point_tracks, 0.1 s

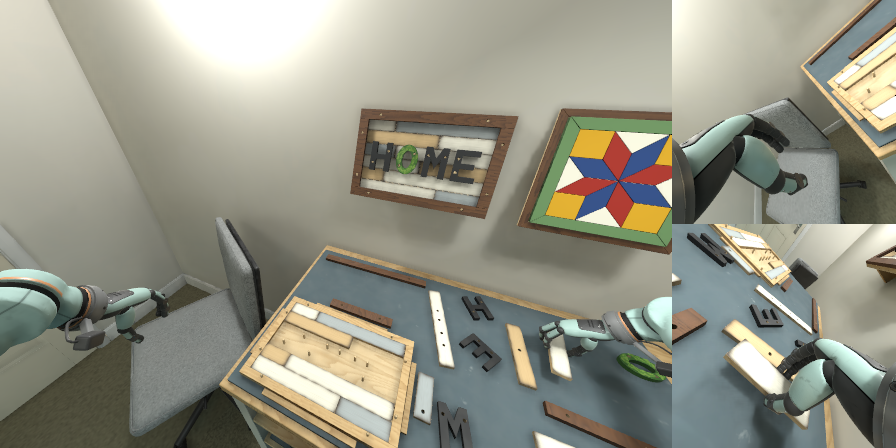R 547 306 563, -2 84 55, -83 -32 46, 30, tips 12 17 104, 18 59 105, 4 60 106. L -368 200 455, 0 84 54, -17 53 -83, 42, tips 13 -12 105, 18 -67 105, 4 -67 105. Base. Head 0 27. Camera 621, 0 -84 -54
0: (587.9, 317.4, 0.497)
1: (570.5, 353.0, 0.551)
2: (544.8, 341.5, 0.574)
3: (0.012, 0.017, 0.104)
4: (0.018, 0.059, 0.105)
5: (0.004, 0.060, 0.106)
10: (119.5, 280.9, 0.390)
11: (136.0, 338.2, 0.429)
12: (162.4, 310.2, 0.481)
13: (0.013, -0.012, 0.105)
14: (0.018, -0.067, 0.105)
15: (0.004, -0.067, 0.105)
base: (0.000, 0.000, 0.000)
head: (-0.001, 0.475)

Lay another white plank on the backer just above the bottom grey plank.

0: (587.2, 316.8, 0.495)
1: (565.9, 350.9, 0.552)
2: (547.9, 342.7, 0.569)
3: (0.012, 0.031, 0.101)
4: (0.017, 0.051, 0.104)
5: (0.004, 0.056, 0.104)
10: (119.5, 280.9, 0.390)
11: (136.0, 338.4, 0.429)
12: (162.5, 310.3, 0.480)
15: (0.004, -0.066, 0.105)
base: (0.000, 0.000, -0.001)
head: (-0.001, 0.476)
